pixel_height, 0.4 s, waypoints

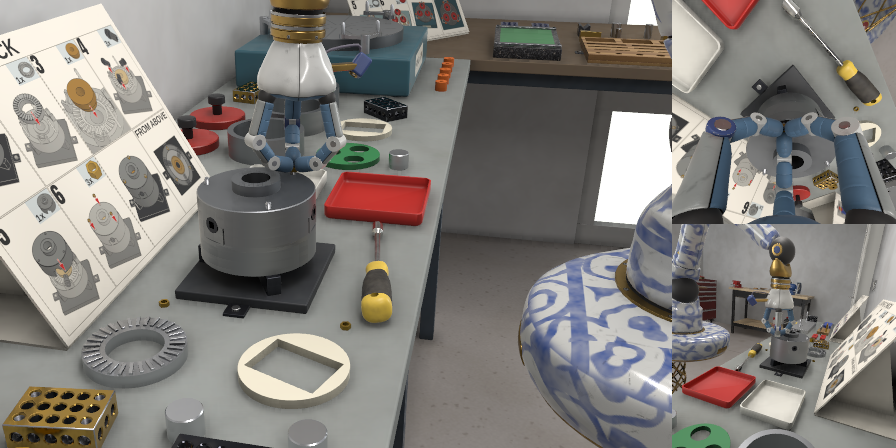R -48 310 813, -5 100 -5, 11 -4 -99, 4, tips 0 -10 132, 9 5 132, -9 5 133. Base. Camera 426, 0 42 91, 100 0 0

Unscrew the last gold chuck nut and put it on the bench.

R293169115504417504496t500504498i492495494m507495495 B500500500
